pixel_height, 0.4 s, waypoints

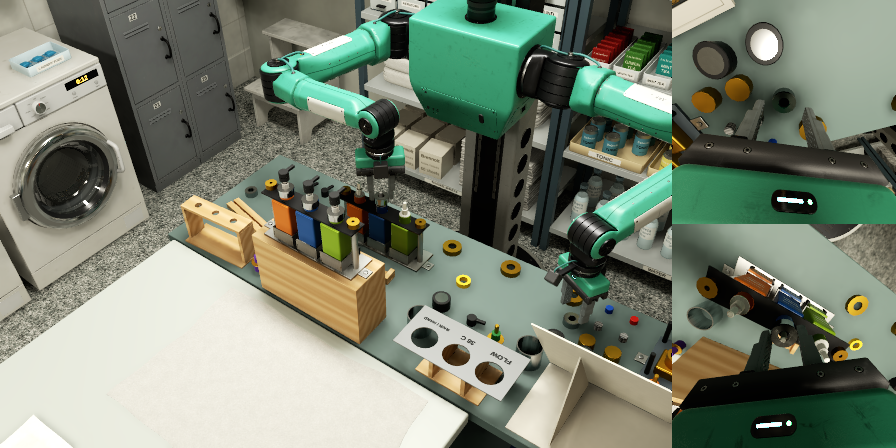R 39 997 1268, 1 100 0, 100 -1 1, 35. L 438 1114 983, 0 100 0, -35 0 94, 52. Base. Camera 1162, -5 65 76, 100 7 0

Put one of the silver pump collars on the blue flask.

R380194161500500500494 L574307048 B500500500
